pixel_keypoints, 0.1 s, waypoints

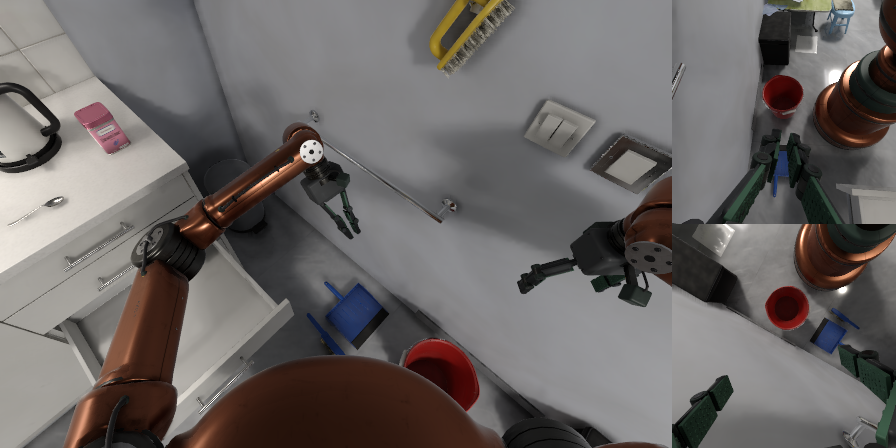R 444 127 633, -1 54 84, -100 2 -2, 138. L 39 13 838, 44 74 51, -79 59 -17, 12. Camera 1119, 0 -54 -84

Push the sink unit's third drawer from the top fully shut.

R763553499758592501681594498 L495496545498549553506544553
